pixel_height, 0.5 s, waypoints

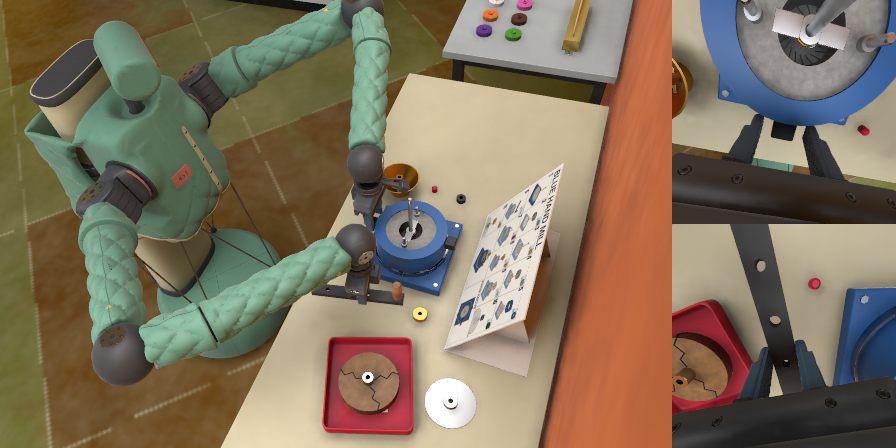R -79 1189 670, 0 100 0, 20 0 98, 28. L -45 1180 885, 3 100 -1, -39 0 -92, 48. Base. Camera 1288, -10 80 59, 99 12 0

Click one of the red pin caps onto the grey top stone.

R366276146500544500472 L389191153500486500486 B500500500
